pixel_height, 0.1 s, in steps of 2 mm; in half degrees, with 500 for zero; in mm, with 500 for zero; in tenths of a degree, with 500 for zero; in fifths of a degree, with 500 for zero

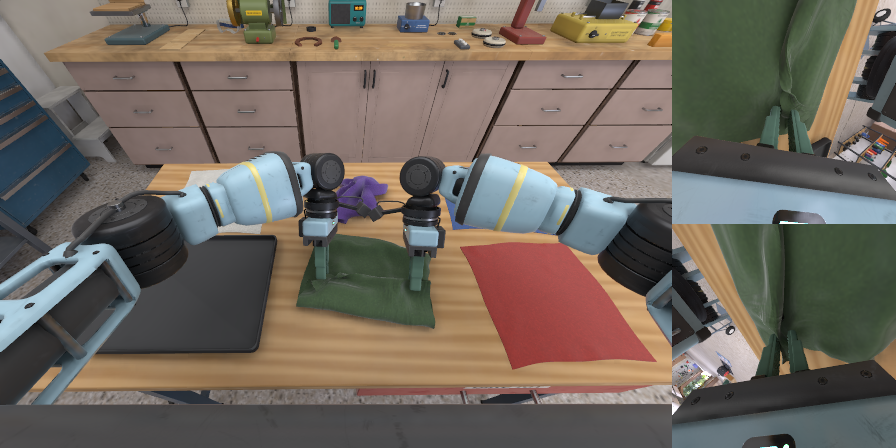R 157 465 256, 0 83 -56, 16 56 82, 13. L -29 481 290, 0 82 -57, -18 -56 -81, 13. Base. Head 0 49. Camera 1364, 0 75 66, 100 0 0

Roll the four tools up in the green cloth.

R414278450499500500509 L322267442501500500509 B500500500
